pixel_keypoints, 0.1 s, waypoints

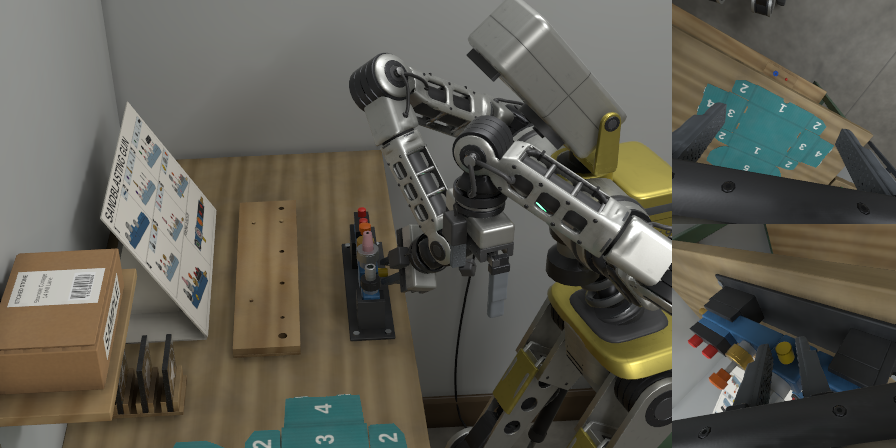R 94 85 2011, -46 25 85, 6 96 -26, 24. L 188 78 1499, 3 84 55, 32 51 -80, 110. Camera 1244, -3 -84 -55

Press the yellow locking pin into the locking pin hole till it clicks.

R593534482556532485558585482 L642472500
